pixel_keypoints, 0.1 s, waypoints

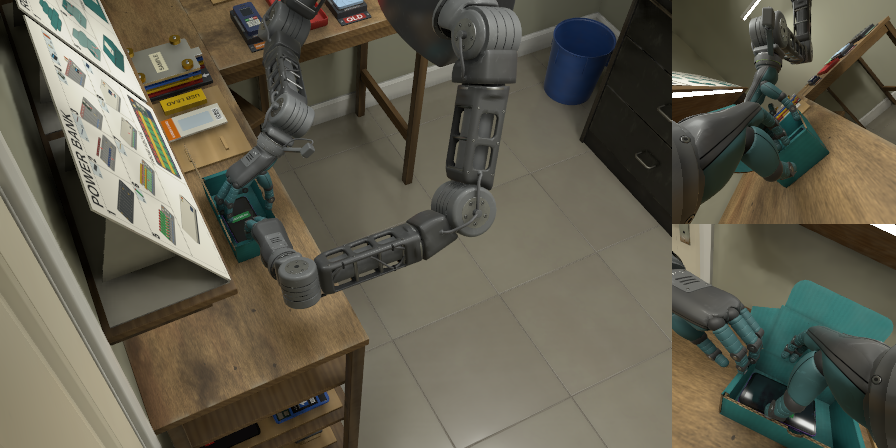R -186 -30 1563, -5 80 60, -88 25 -41, 76, tips 15 1 124, 23 92 125, 5 93 125, -10 40 65. L -148 40 1533, -34 19 92, 28 95 -9, 28, tips 15 -25 124, 21 -68 125, 4 -68 125, -13 -69 121. Base. Camera 2110, 0 -60 -80

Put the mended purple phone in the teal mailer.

R398339526416384540386422529t500500499i500500500m501500501r500500501 L445513504432541504427519504t500500500i500503500m500507498r500500500 B500500500
